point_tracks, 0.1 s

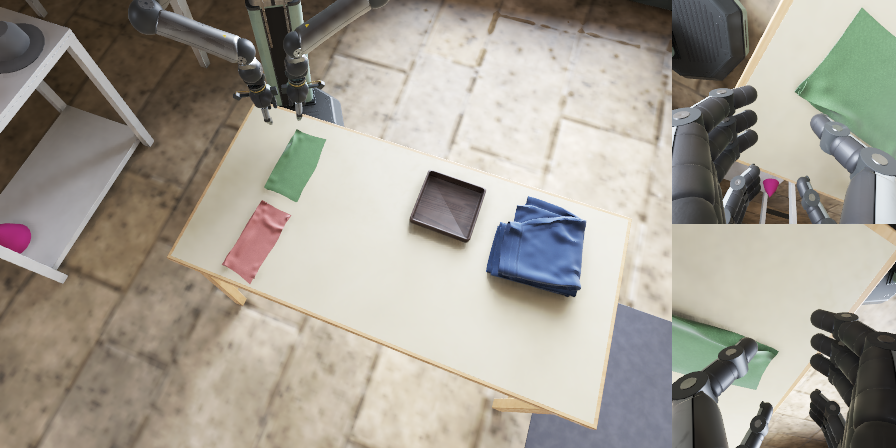R -246 -408 1621, 12 36 93, -13 -92 37, 48, tips 0 -33 145, 23 32 147, 0 32 147, -23 32 147. L -140 -424 1623, -6 38 92, 13 92 -37, 48, tips 0 33 145, 23 -32 146, 0 -32 146, -23 -32 147. Base. Camera 1443, -3 -38 -93
0: (259.3, 91.7, 1.510)
1: (269.0, 120.0, 1.609)
2: (267.7, 104.8, 1.634)
3: (0.000, -0.033, 0.145)
4: (0.023, 0.032, 0.147)
5: (0.000, 0.032, 0.147)
6: (-0.023, 0.032, 0.147)
10: (296.2, 86.4, 1.512)
11: (298.0, 115.8, 1.610)
12: (296.1, 100.7, 1.635)
13: (0.000, 0.033, 0.145)
14: (0.023, -0.032, 0.146)
15: (0.000, -0.032, 0.146)
16: (-0.023, -0.032, 0.147)
base: (0.000, 0.000, 0.000)

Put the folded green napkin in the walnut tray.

0: (259.3, 91.8, 1.510)
1: (269.0, 120.1, 1.609)
2: (267.7, 104.8, 1.634)
3: (0.000, -0.034, 0.145)
4: (0.023, 0.031, 0.146)
6: (-0.023, 0.031, 0.147)
10: (296.2, 86.5, 1.512)
11: (297.9, 115.9, 1.610)
12: (296.1, 100.7, 1.635)
13: (0.000, 0.034, 0.145)
14: (0.023, -0.031, 0.146)
15: (0.000, -0.031, 0.146)
16: (-0.023, -0.031, 0.147)
base: (0.028, 0.056, -0.092)
